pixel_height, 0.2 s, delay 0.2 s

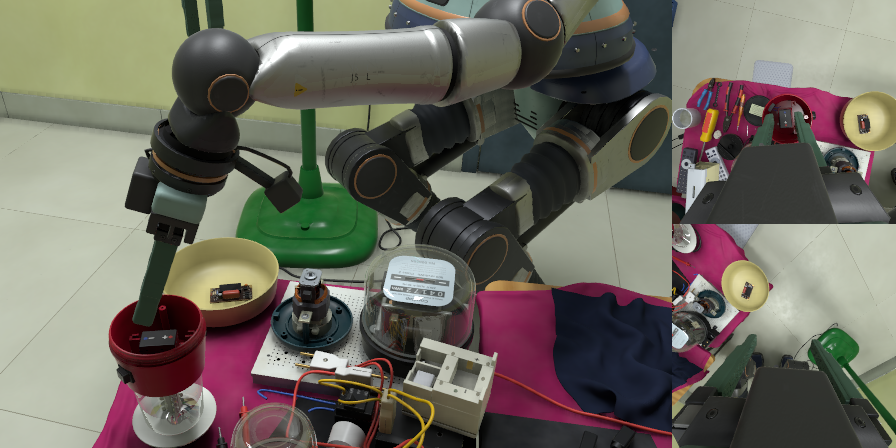R -174 268 851, 0 100 0, -50 0 87, 80. L -175 390 466, -37 93 -3, -8 0 100, 30. Camera 586, 0 55 83, 100 0 0

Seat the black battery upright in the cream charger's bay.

R204035318 L156330152499499501500
